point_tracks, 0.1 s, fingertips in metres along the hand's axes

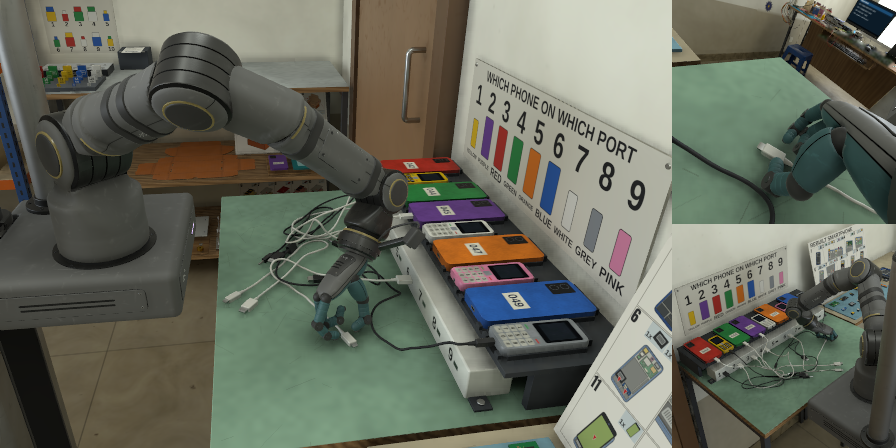R 14 158 767, 17 97 15, -86 23 -47, 12, tips 14 22 91, 15 57 92, 5 37 62. Base. Camera 502, 1 -89 -46
0: (330.1, 252.8, 0.749)
1: (354.6, 331.8, 0.774)
2: (335.5, 339.1, 0.760)
3 thumb: (0.014, 0.022, 0.091)
4 index: (0.015, 0.057, 0.092)
5 middle: (0.005, 0.037, 0.062)
base: (0.000, 0.000, 0.000)

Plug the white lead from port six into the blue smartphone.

0: (329.9, 258.0, 0.753)
1: (354.4, 336.4, 0.778)
2: (335.3, 343.6, 0.764)
3 thumb: (0.015, 0.022, 0.090)
